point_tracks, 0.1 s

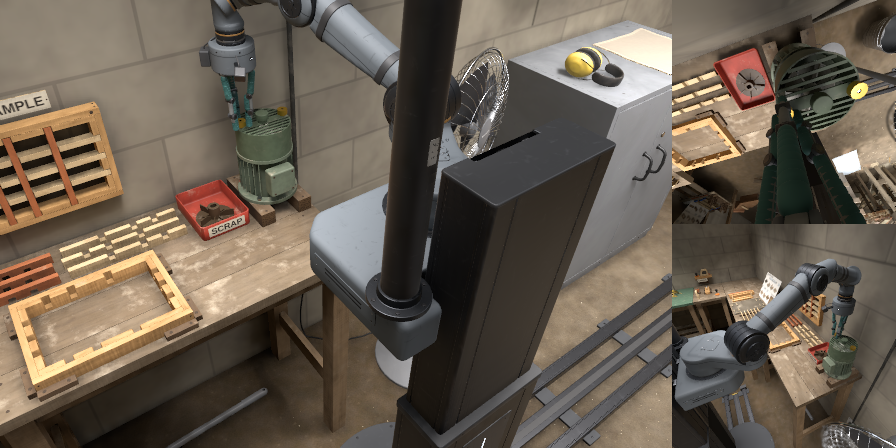R -230 -248 1331, -1 77 64, 50 -55 67, 24. Base. Camera 915, 1 -77 -64
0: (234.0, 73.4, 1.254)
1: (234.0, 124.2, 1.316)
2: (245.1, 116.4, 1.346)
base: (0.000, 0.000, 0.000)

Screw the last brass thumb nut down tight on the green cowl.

0: (234.1, 73.5, 1.254)
1: (232.1, 122.2, 1.323)
2: (246.8, 118.2, 1.338)
